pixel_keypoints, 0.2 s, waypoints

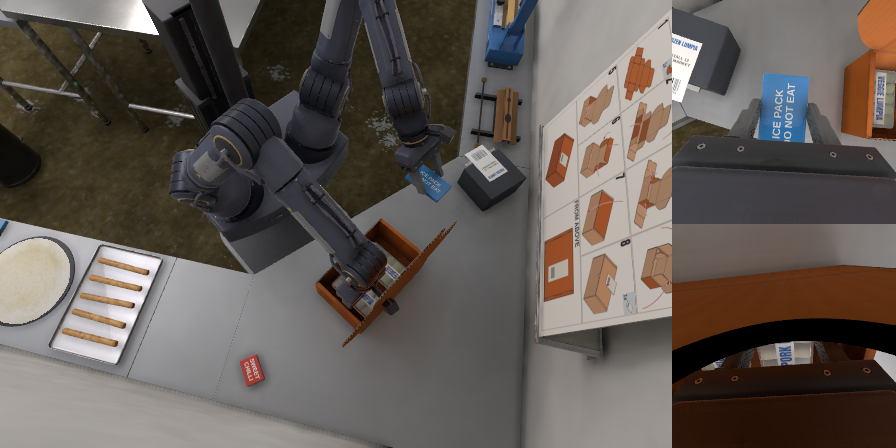R 57 164 934, 2 40 92, -70 66 -27, 69. L 227 -105 936, 39 68 62, -70 66 -28, 57. Base. Camera 948, -2 -41 -91

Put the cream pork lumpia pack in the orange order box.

R525582508537580508509624505 L579373500583447501601420499 B500500500
